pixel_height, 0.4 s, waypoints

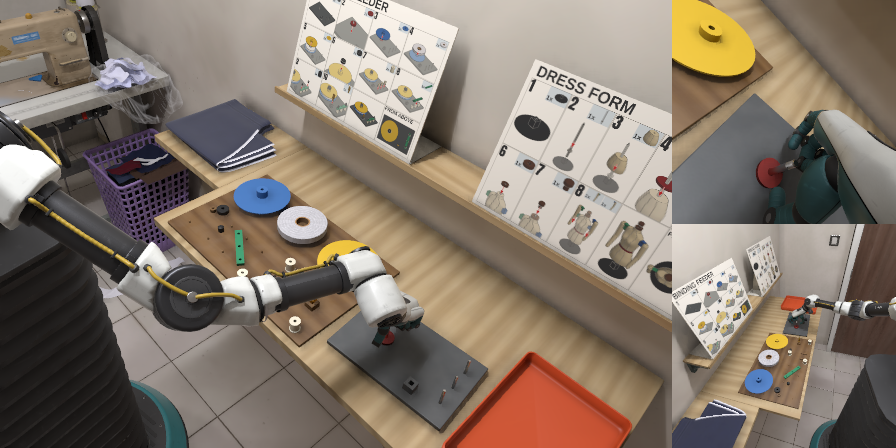R 175 878 679, 0 100 -1, 57 0 82, 30, tips 16 16 107, 16 77 107, 6 44 74, -9 40 65, -21 39 59. Base. Camera 919, 5 66 75, 100 -8 0

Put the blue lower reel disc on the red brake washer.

R389320072500500500501t499501500i500501500m500500500l500500499 B500500500
